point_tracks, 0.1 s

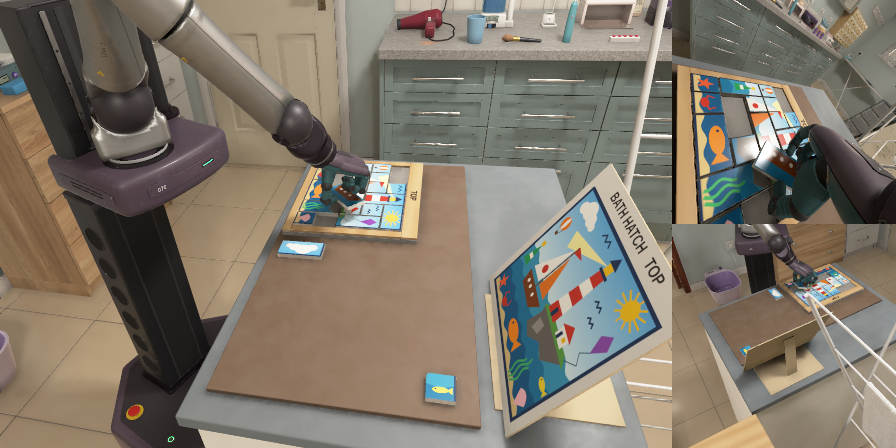R 20 -50 973, 5 81 58, 85 -34 41, 22, tips 17 21 107, 17 72 108, 6 44 64, -10 41 57, -21 40 52. Camera 579, -5 -81 -58
0: (342.6, 146.4, 0.902)
1: (336.1, 202.1, 0.964)
2: (353.1, 195.6, 0.981)
3: (0.017, 0.021, 0.107)
4: (0.017, 0.072, 0.108)
5: (0.006, 0.044, 0.064)
6: (-0.010, 0.041, 0.057)
7: (-0.021, 0.040, 0.052)

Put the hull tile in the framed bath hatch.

0: (338.3, 131.3, 0.963)
1: (334.8, 182.2, 1.032)
2: (347.0, 181.0, 1.034)
3: (0.017, 0.030, 0.104)
4: (0.018, 0.062, 0.104)
7: (-0.021, 0.041, 0.051)
